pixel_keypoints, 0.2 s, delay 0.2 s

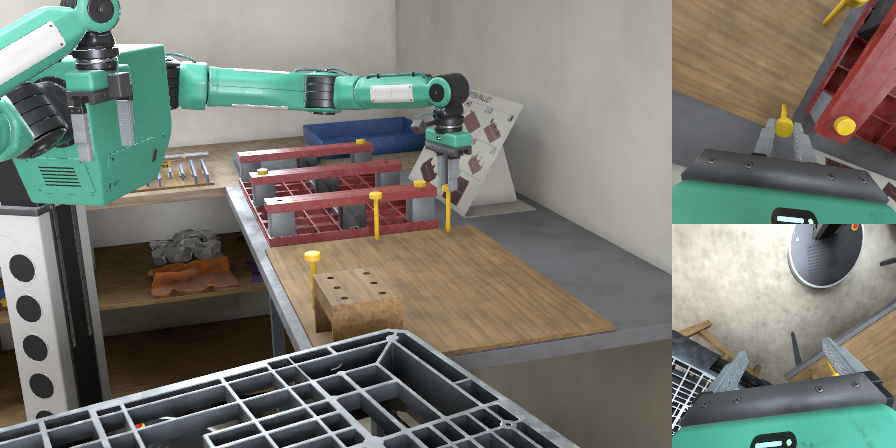R -360 -123 1264, 4 95 30, 29 -29 91, 110. L 251 -90 1799, 4 95 30, -48 -24 84, 25. Base. Camera 576, -4 -95 -29

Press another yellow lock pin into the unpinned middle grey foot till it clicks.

R263267500 L609322493607401487612404499 B500500500
